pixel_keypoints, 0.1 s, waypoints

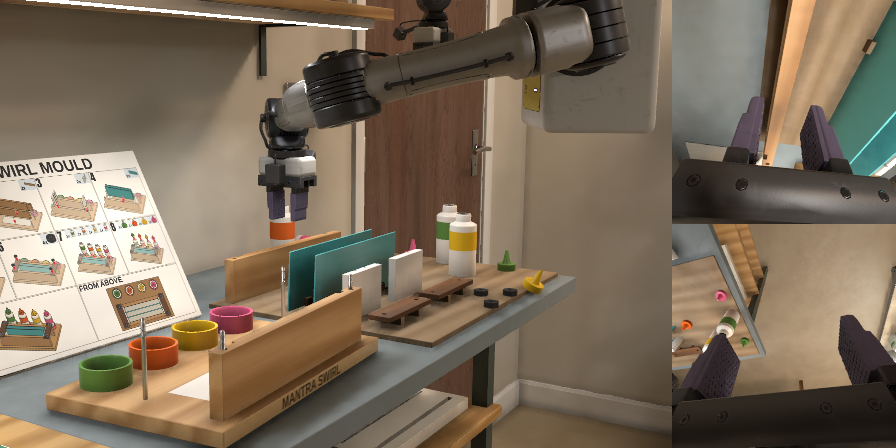R 222 -347 2068, 0 99 16, 56 -14 82, 94. L -89 -20 1640, 0 99 15, 85 8 -52, 37. Base. Camera 388, 0 -99 -16

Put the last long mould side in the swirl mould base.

R595196500583275500606275500 L450425505464523505439519505 B500500500
